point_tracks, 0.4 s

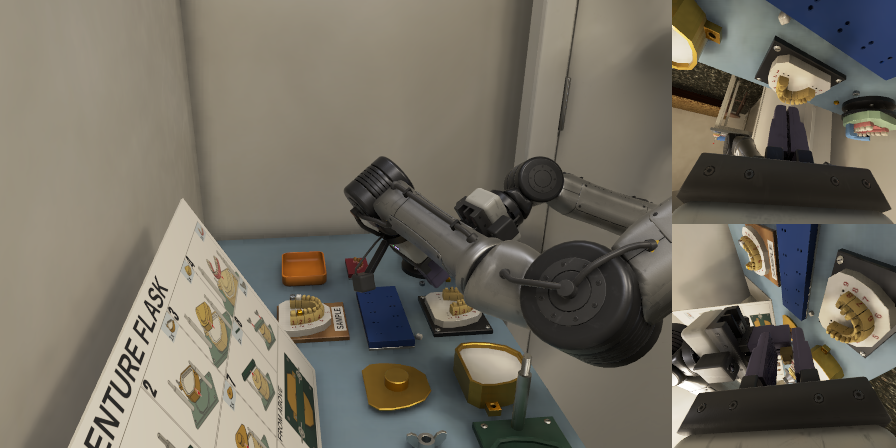R 180 48 882, -75 65 -10, 54 69 48, 21. L 154 74 862, 55 68 48, -39 -31 87, 1. Base. Camera 501, -1 -92 -39
0: (507.6, 203.7, 0.894)
1: (445.7, 245.4, 0.872)
2: (457.2, 262.9, 0.892)
10: (397.6, 217.5, 0.804)
11: (433.6, 269.3, 0.871)
12: (441.1, 274.5, 0.853)
base: (0.000, 0.000, 0.000)

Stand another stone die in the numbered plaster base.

0: (506.2, 205.2, 0.894)
1: (446.0, 249.6, 0.875)
2: (454.1, 261.9, 0.888)
10: (397.6, 217.4, 0.804)
11: (433.7, 269.3, 0.870)
12: (440.9, 274.4, 0.853)
